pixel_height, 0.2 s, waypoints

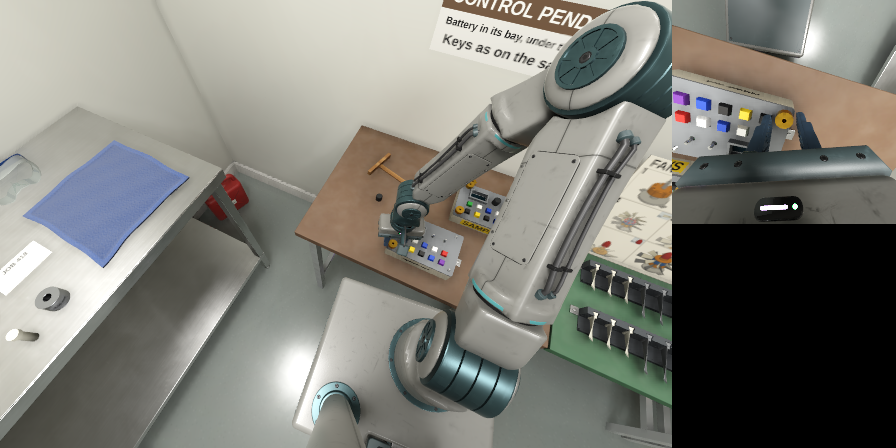R 168 719 326, 0 100 0, -100 0 9, 33. Base. Camera 785, 0 88 47, 100 0 0

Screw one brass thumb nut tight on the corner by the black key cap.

R393241066500466500500 B500500500
